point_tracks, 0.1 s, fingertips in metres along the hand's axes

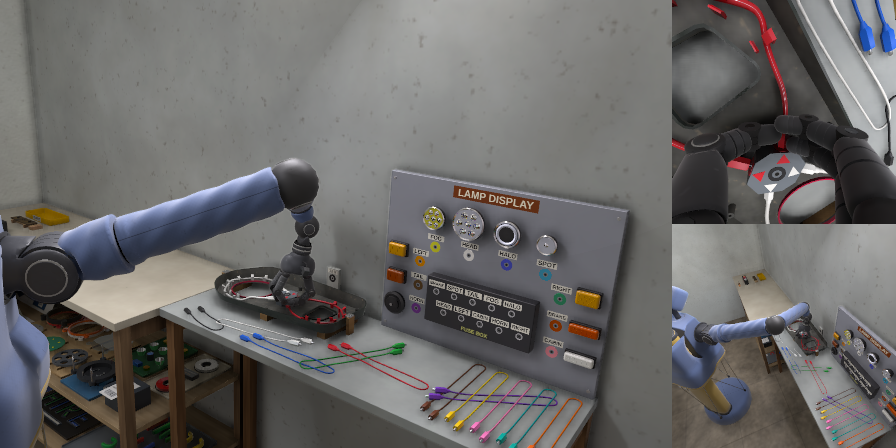R -151 257 1928, -23 95 22, -92 -15 -35, 0, tips 0 -14 160, 15 -1 156, -15 14 163. Base. Camera 832, 4 -96 -28
0: (296.0, 268.5, 1.902)
1: (290.8, 303.7, 1.932)
2: (284.9, 303.1, 1.925)
3 thumb: (0.000, -0.014, 0.160)
4 index: (0.015, -0.001, 0.156)
5 middle: (-0.015, 0.014, 0.163)
base: (0.000, 0.000, 0.000)

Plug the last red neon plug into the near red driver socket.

0: (296.0, 268.9, 1.900)
1: (291.4, 304.2, 1.930)
2: (284.3, 303.5, 1.922)
3 thumb: (0.000, -0.018, 0.160)
4 index: (0.015, 0.002, 0.156)
5 middle: (-0.015, 0.018, 0.163)
